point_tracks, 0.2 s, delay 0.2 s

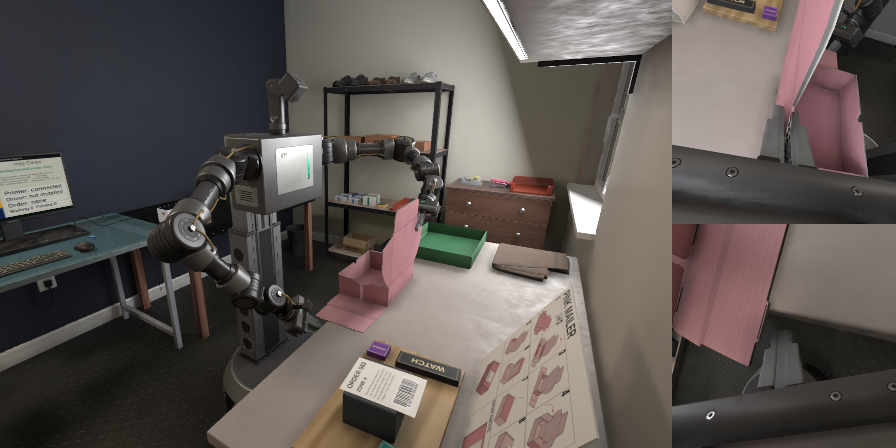R -51 329 1074, 68 53 51, -1 69 -72, 0. L 293 12 1246, -43 76 -48, -86 -17 49, 3. Base. Camera 1374, 0 -95 -31
0: (290.9, 311.3, 1.014)
1: (319.1, 323.5, 1.081)
2: (318.9, 329.3, 1.067)
10: (424.1, 202.4, 1.304)
11: (411.4, 225.8, 1.252)
12: (417.3, 226.8, 1.241)
base: (0.000, 0.000, 0.000)

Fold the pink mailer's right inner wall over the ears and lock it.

0: (300.6, 289.8, 1.009)
1: (328.6, 303.5, 1.076)
2: (328.2, 309.1, 1.062)
10: (425.2, 202.8, 1.301)
11: (412.3, 226.4, 1.250)
12: (417.7, 227.5, 1.241)
